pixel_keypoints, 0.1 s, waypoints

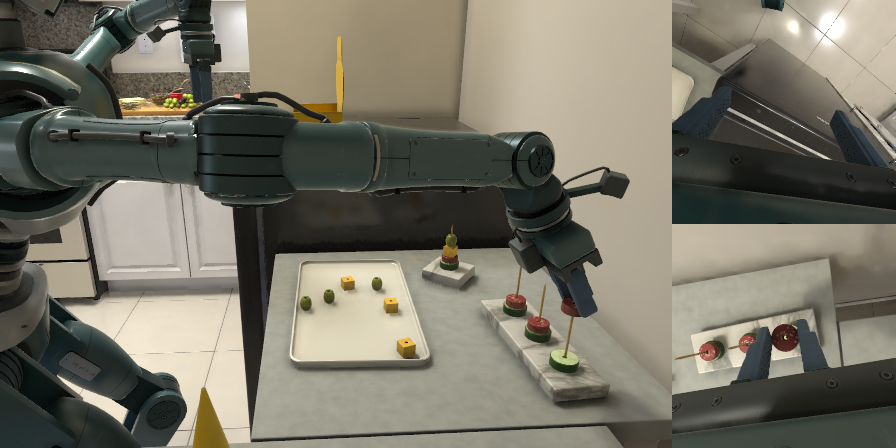R 304 94 632, 49 79 37, 14 34 -93, 29. L -286 -266 1072, 0 94 35, -40 -32 86, 110. Base. Camera 430, 0 -94 -35

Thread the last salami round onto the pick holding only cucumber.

R700553528722645522741672530 L361225500 B500501500
